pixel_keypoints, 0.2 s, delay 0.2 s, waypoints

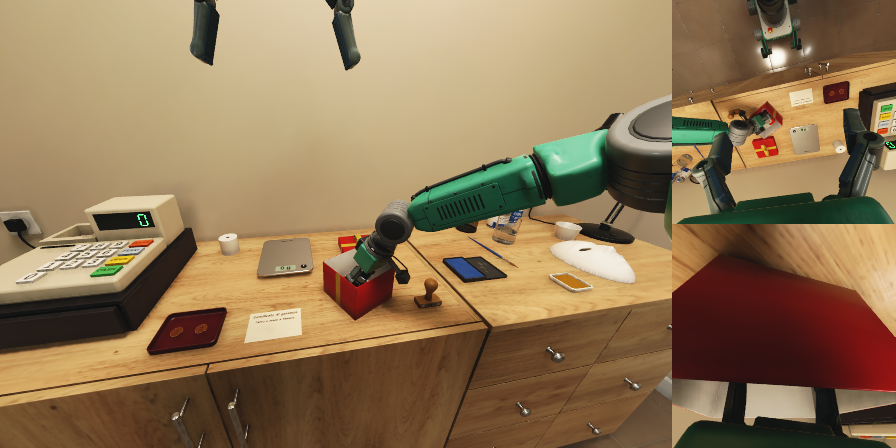R 52 152 595, -33 73 60, -76 17 -63, 39. L -53 -152 218, 0 91 41, -99 7 -15, 116. Base. Camera 1324, 0 -91 -41

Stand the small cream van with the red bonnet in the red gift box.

R539540502528578509507592492 L428078501369259501512267501 B500500500
